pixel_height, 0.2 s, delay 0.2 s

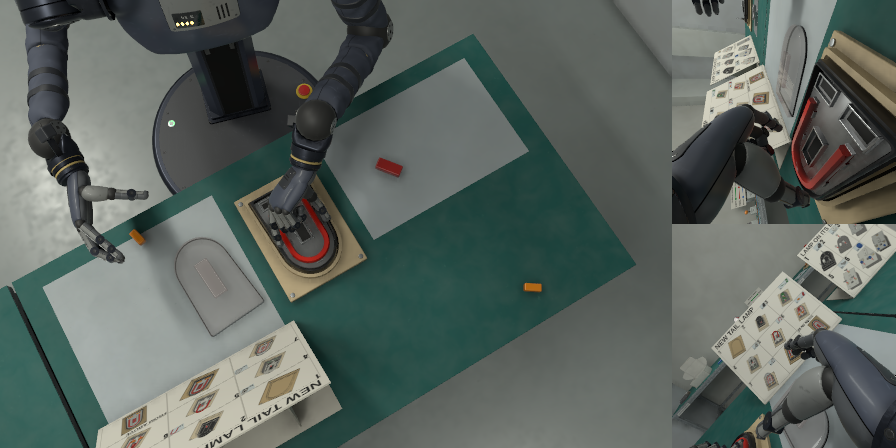R -365 1239 334, 94 14 -31, -31 -2 -95, 96, tips 15 -12 123, 21 106 124, 4 106 125, -13 107 122, -28 104 102. L -65 1352 358, 34 72 -60, 86 2 51, 61, tips 15 5 124, 15 -98 125, 6 -44 74, -10 -40 63, -21 -38 58. Base. Camera 1426, 0 97 26, 100 0 0

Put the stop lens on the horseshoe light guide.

R128224187 L300223103500500500499t500500500i500501500m500500500r500500503l500499501 B500500500
